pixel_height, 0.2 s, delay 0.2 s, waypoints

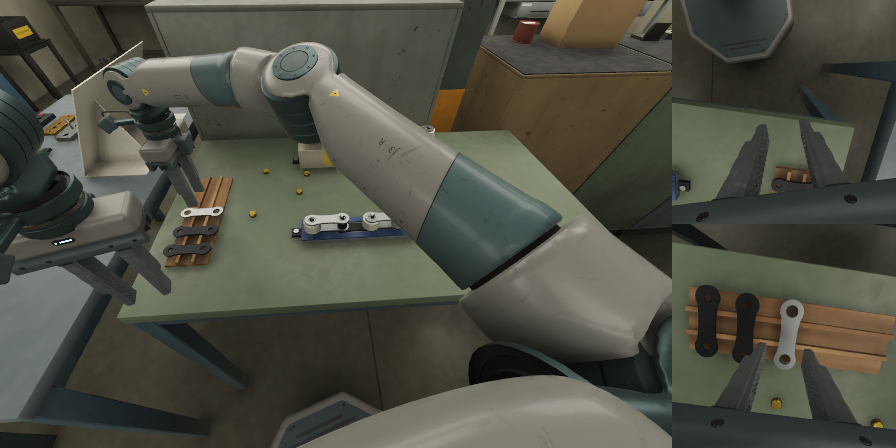R -353 443 484, 0 100 -2, -7 2 100, 44. L -290 366 185, 0 100 0, -93 0 -36, 38. Camera 532, 0 75 66, 100 0 0

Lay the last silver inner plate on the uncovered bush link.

R190195084501500500500 L146288166500500500500
